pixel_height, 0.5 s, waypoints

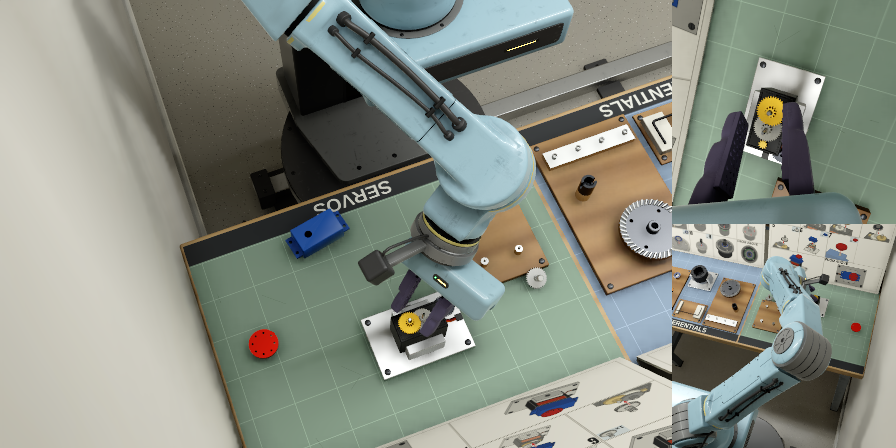R 43 883 309, -37 83 -41, -74 1 68, 29. Camera 965, -3 91 42, 100 4 0

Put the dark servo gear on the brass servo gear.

R431278082519471488484
